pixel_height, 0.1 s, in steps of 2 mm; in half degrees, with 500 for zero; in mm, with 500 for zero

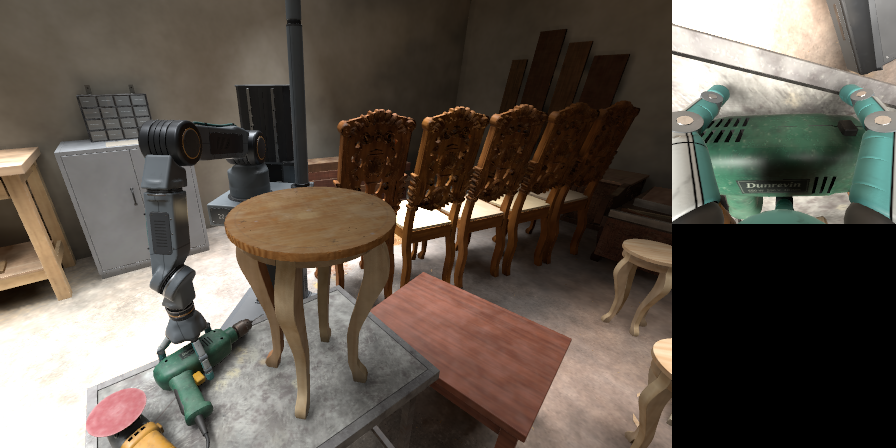R -383 675 618, 0 100 0, 95 0 31, 139, tips 0 -74 147, 65 37 146, -71 42 147. Camera 1279, 0 41 91, 100 0 0

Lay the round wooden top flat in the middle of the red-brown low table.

R193357302500500500499t500500500i499500500m501498500
